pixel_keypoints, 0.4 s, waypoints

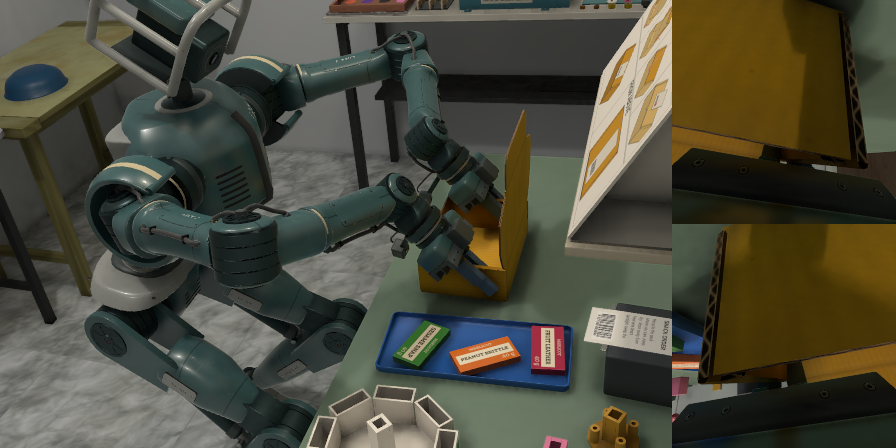R 243 94 1212, 75 65 12, 36 -55 76, 8. L 311 -11 1362, 74 66 13, 35 -55 76, 9. Base. Camera 1529, -14 -83 -53

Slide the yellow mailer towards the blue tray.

R596514501650595502654581499 L625422500675482502672497499 B505493500
